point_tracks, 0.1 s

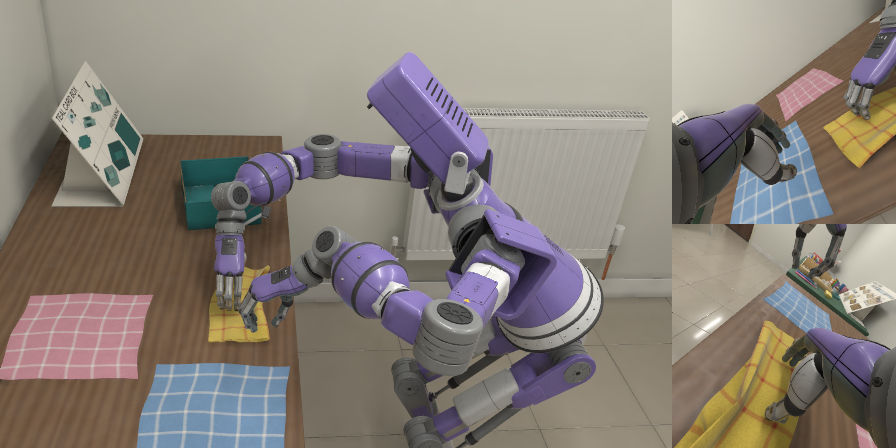R -230 160 1630, -6 85 53, 4 53 -85, 73, tips 15 3 124, 21 91 125, 4 91 125, -13 91 122. L -140 188 1400, -19 84 51, 98 11 18, 27, tips 15 -26 124, 21 -68 125, 4 -68 126, -13 -68 121. Base. Camera 1051, 6 -84 -54
0: (233.7, 249.6, 1.566)
1: (236.3, 280.9, 1.669)
2: (233.1, 305.8, 1.590)
3: (0.015, 0.003, 0.124)
4: (0.021, 0.091, 0.125)
5: (0.004, 0.091, 0.125)
6: (-0.013, 0.091, 0.122)
10: (272.8, 269.6, 1.339)
11: (275.5, 319.6, 1.405)
12: (251.8, 317.5, 1.396)
13: (0.015, -0.026, 0.124)
14: (0.021, -0.068, 0.125)
15: (0.004, -0.068, 0.126)
16: (-0.013, -0.068, 0.121)
base: (0.000, 0.000, 0.000)

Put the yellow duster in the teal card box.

0: (234.1, 250.2, 1.568)
1: (236.7, 281.4, 1.671)
2: (233.4, 306.2, 1.592)
6: (-0.013, 0.090, 0.122)
10: (272.9, 269.6, 1.339)
11: (275.4, 319.6, 1.405)
12: (252.0, 317.5, 1.396)
16: (-0.013, -0.067, 0.122)
